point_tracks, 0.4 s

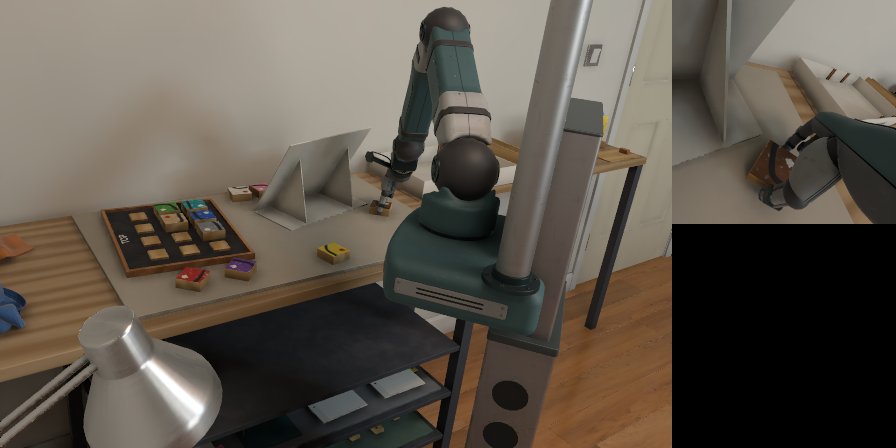R 128 -52 1798, -30 88 36, 21 -31 93, 33, tips 15 13 124, 16 79 125, 6 44 65. Base. Camera 708, 8 -91 -41
0: (395.7, 164.6, 1.754)
1: (379.7, 206.9, 1.773)
2: (382.5, 201.5, 1.822)
3: (0.015, 0.013, 0.124)
4: (0.016, 0.079, 0.125)
5: (0.006, 0.044, 0.065)
base: (0.000, 0.000, 0.000)

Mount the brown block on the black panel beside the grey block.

0: (372.3, 166.6, 1.717)
1: (375.6, 211.5, 1.743)
2: (370.4, 207.1, 1.777)
3: (0.016, 0.024, 0.123)
4: (0.016, 0.068, 0.124)
5: (0.006, 0.044, 0.063)
